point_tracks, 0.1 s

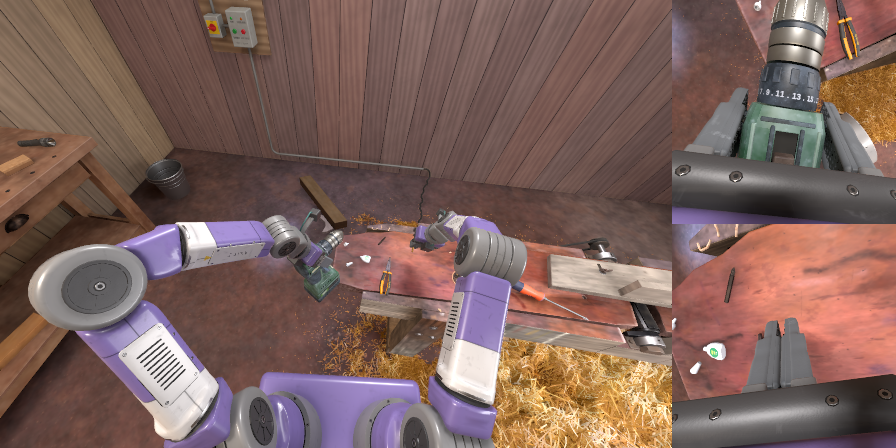R 294 75 978, -22 30 93, 95 30 12, 5. L -51 90 757, 31 28 91, 73 53 -42, 65. Camera 1675, 0 -62 -79
0: (431.4, 234.6, 0.867)
1: (410.5, 242.1, 0.976)
2: (416.5, 244.0, 0.980)
10: (299.2, 245.6, 0.648)
11: (328.0, 262.7, 0.739)
12: (307.2, 245.5, 0.774)

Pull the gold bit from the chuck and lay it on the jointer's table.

0: (436.1, 236.7, 0.897)
1: (419.6, 245.5, 1.009)
2: (424.6, 246.4, 1.009)
10: (298.8, 245.2, 0.643)
11: (326.7, 261.2, 0.736)
12: (308.2, 245.9, 0.768)
